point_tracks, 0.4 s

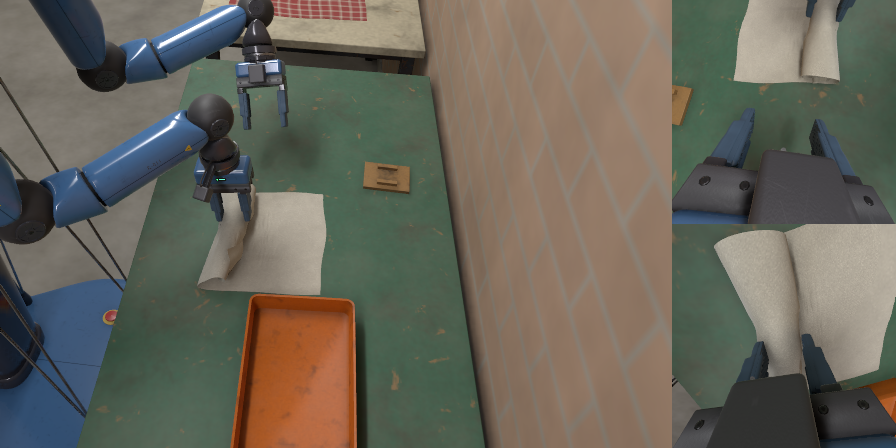R -194 -23 1177, 5 68 73, 100 0 -6, 42. L -146 -211 1290, 7 98 16, -99 5 12, 68. Camera 1708, 8 -67 -74
0: (221.1, 163.5, 1.089)
1: (216.3, 211.2, 1.179)
2: (248.7, 211.1, 1.175)
10: (259.3, 62.4, 1.272)
11: (244.1, 123.1, 1.296)
12: (285.2, 120.0, 1.285)

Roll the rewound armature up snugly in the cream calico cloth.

0: (243.3, 163.3, 1.087)
1: (237.3, 211.1, 1.177)
2: (269.6, 210.9, 1.173)
10: (259.3, 62.4, 1.272)
11: (244.1, 123.2, 1.296)
12: (285.3, 120.1, 1.285)
